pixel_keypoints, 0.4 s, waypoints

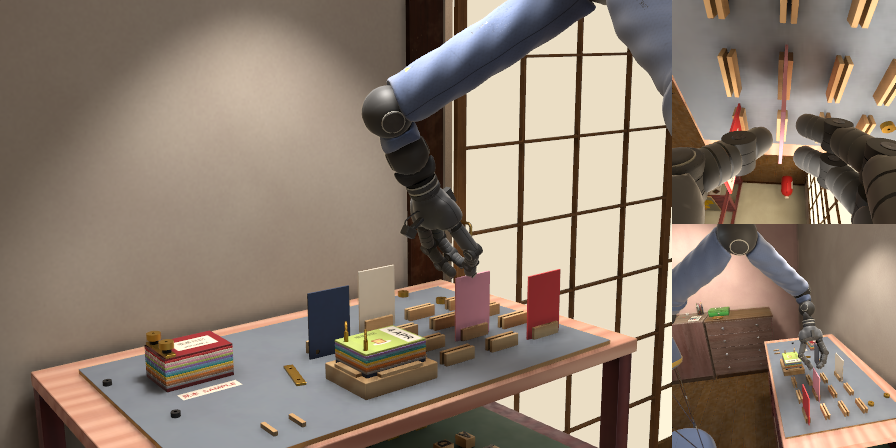R 242 80 1569, 43 79 44, -56 -15 81, 18, tips 0 -21 176, 15 19 178, -15 20 178. Base. Camera 552, -2 -98 -20

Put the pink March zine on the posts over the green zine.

R600511503629585505618580500t500504500i500495500m500496500 B500500500
